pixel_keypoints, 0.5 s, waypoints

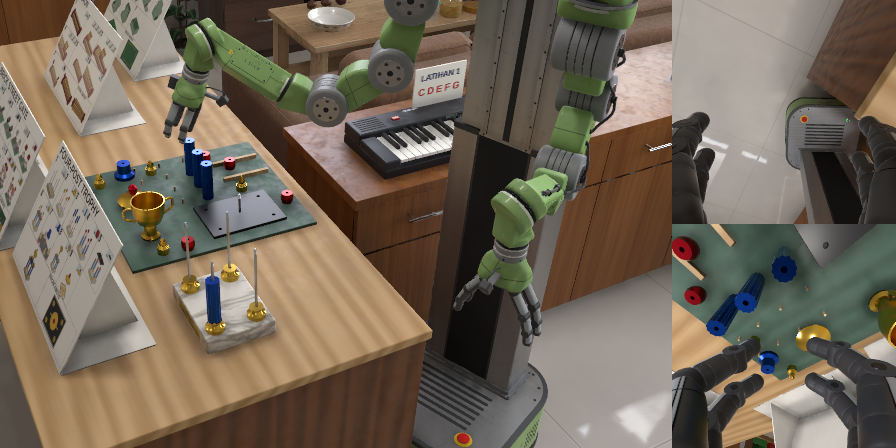R -376 -226 2029, -34 73 59, -17 57 -80, 39, tips 18 -28 147, 18 28 147, -18 27 147, -18 -28 147. L 302 175 1589, -4 81 58, -78 -39 49, 126, tips 18 74 147, 18 -74 147, -18 -74 147, -18 74 147. Base. Camera 1956, 4 -82 -58

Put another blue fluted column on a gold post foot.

R358291547351341545341353550t500500500i500500500m500500500r500499500 L668562500
